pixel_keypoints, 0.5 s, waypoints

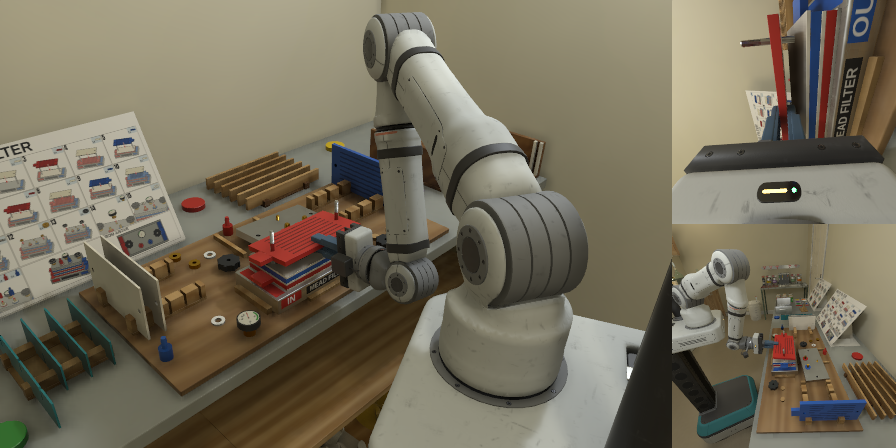R -32 37 1120, -71 -25 66, 8 90 42, 9. Base. Camera 703, 1 -86 -50

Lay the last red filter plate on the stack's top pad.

R528557502482516500483546505 B500500500
